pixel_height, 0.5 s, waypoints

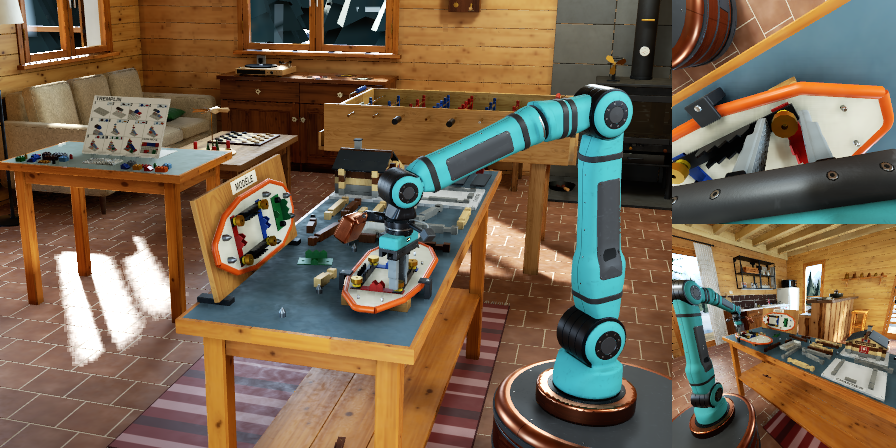R 146 672 1797, 0 100 0, -52 0 -85, 34. Base. Camera 735, 0 28 96, 100 0 0

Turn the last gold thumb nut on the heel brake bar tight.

R397281063500354500500 B500500500
